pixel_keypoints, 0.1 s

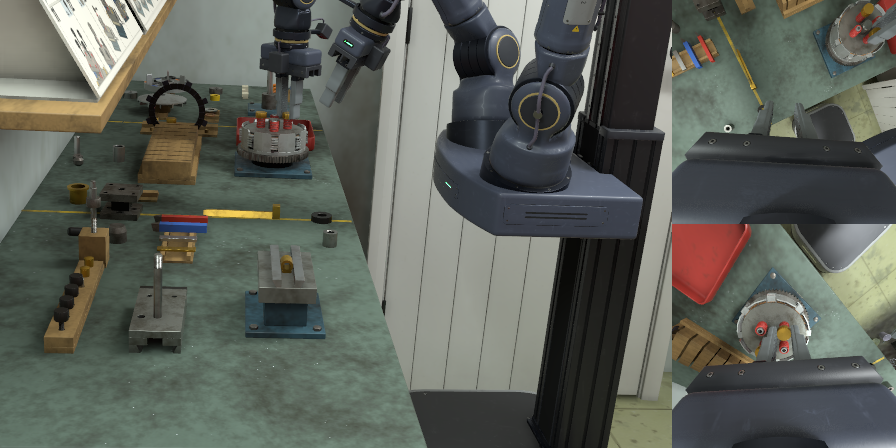R -90 -212 1802, -6 94 33, 80 24 -55, 19. L -5 -207 1550, -44 77 46, 42 -28 87, 30. Base. Camera 507, 7 -94 -33

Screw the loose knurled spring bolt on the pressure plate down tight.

R455235500441327502463334498 L530213500 B500500500
